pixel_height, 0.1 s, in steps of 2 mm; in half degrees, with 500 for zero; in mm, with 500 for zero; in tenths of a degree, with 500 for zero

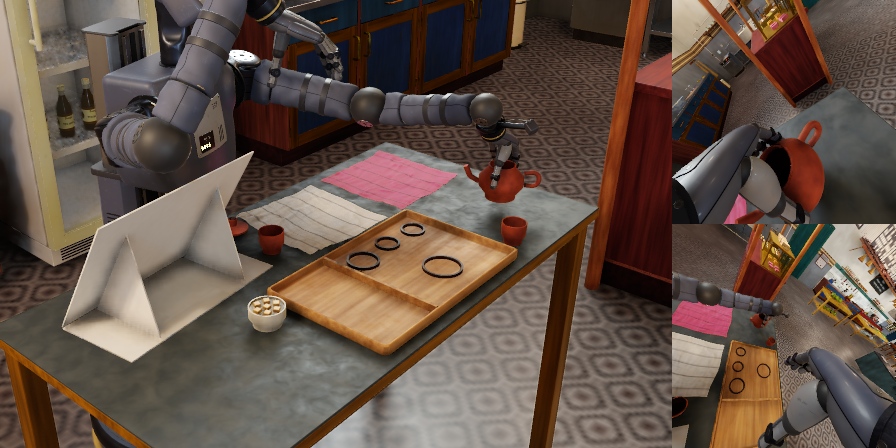R -60 468 1483, 4 100 2, 93 -5 37, 96, tips 15 -12 123, 21 106 124, 4 106 125, -13 107 122, -28 104 102. L 405 819 1821, 1 100 0, -55 0 -83, 96, tips 16 13 122, 21 -101 125, 4 -102 125, -13 -97 122, -28 -96 107. Base. Camera 1710, 0 46 89, 100 0 0

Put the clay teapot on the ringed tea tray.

R302075621t500500500 L503172449500500500488t497476503i500518502m500511500r500501500l500500500 B500500500
